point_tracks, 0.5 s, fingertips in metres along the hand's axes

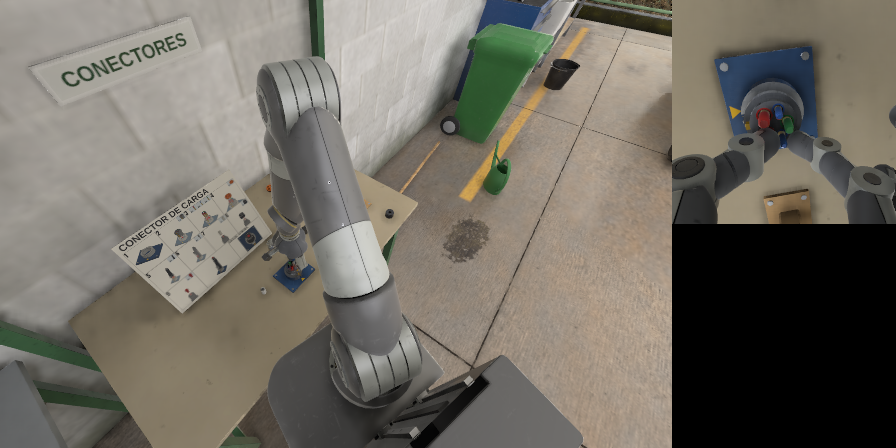R -151 123 987, -7 55 83, -66 -65 37, 5, tips 0 -16 176, 30 95 176, 0 13 178, -30 94 177. Base. Camera 943, 0 -60 -80
0: (289.9, 241.3, 0.887)
1: (294.2, 260.7, 0.983)
2: (289.9, 255.6, 0.992)
3 thumb: (0.000, -0.016, 0.176)
4 index: (0.030, 0.095, 0.176)
5 middle: (0.000, 0.013, 0.178)
6 ring: (-0.030, 0.094, 0.177)
base: (0.000, 0.000, 0.000)

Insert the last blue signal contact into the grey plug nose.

0: (289.9, 241.3, 0.888)
1: (296.4, 263.2, 0.978)
2: (287.9, 253.3, 0.997)
3 thumb: (0.000, -0.031, 0.176)
4 index: (0.030, 0.123, 0.159)
5 middle: (0.000, 0.023, 0.178)
6 ring: (-0.030, 0.121, 0.160)
base: (0.000, 0.000, -0.001)
